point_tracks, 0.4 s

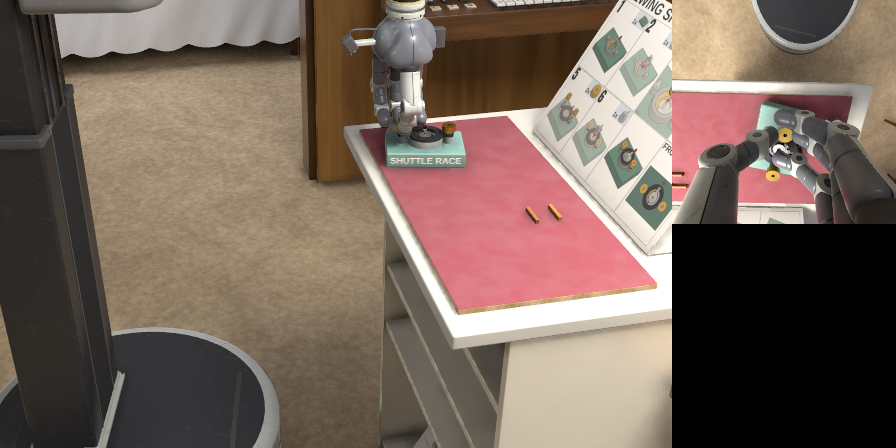R 109 -174 1541, 1 86 51, -18 -50 85, 17, tips 0 -19 175, 30 -4 167, 0 21 177, -30 -4 167. Base. Camera 717, -1 -86 -51
0: (403.3, 48.0, 1.480)
1: (403.8, 122.0, 1.525)
2: (398.5, 113.0, 1.556)
3: (0.000, -0.019, 0.175)
4: (0.030, -0.004, 0.167)
5: (0.000, 0.021, 0.177)
6: (-0.030, -0.004, 0.167)
base: (0.000, 0.000, 0.000)

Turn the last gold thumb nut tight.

0: (402.6, 48.1, 1.479)
1: (396.7, 119.9, 1.533)
2: (403.6, 115.3, 1.548)
3: (0.000, -0.015, 0.177)
4: (0.030, -0.003, 0.168)
5: (0.000, 0.012, 0.174)
6: (-0.030, -0.003, 0.167)
